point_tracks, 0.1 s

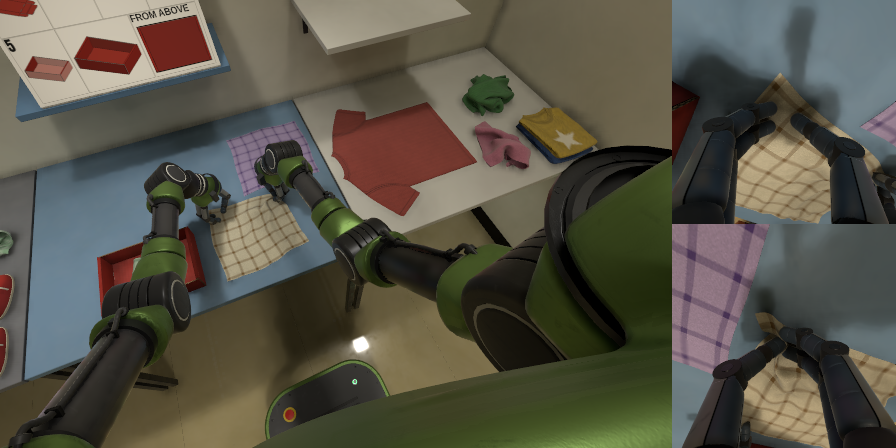R -188 -92 1008, -1 50 87, 81 51 -29, 0, tips 0 -7 145, 12 4 146, -12 4 146. L -356 -33 973, 0 50 86, 58 -70 41, 15, tips 0 16 145, 12 -16 147, -12 -16 146. Base. Camera 842, 0 -50 -86
0: (268.7, 169.4, 0.904)
1: (273.0, 192.4, 1.011)
2: (277.8, 195.4, 1.005)
3: (0.000, -0.007, 0.145)
4: (0.012, 0.004, 0.146)
5: (-0.012, 0.004, 0.146)
10: (204.1, 188.7, 0.869)
11: (222.1, 208.3, 0.980)
12: (213.7, 216.2, 0.966)
13: (0.000, 0.016, 0.145)
14: (0.012, -0.016, 0.147)
15: (-0.012, -0.016, 0.146)
base: (0.000, 0.000, 0.000)

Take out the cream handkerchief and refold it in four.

0: (268.9, 170.0, 0.906)
1: (271.4, 191.8, 1.015)
2: (279.9, 197.2, 1.005)
3: (0.000, -0.020, 0.145)
4: (0.012, 0.018, 0.146)
5: (-0.012, 0.019, 0.146)
10: (204.3, 189.2, 0.871)
11: (222.4, 208.7, 0.982)
12: (213.4, 217.0, 0.967)
13: (0.000, 0.018, 0.146)
15: (-0.012, -0.017, 0.147)
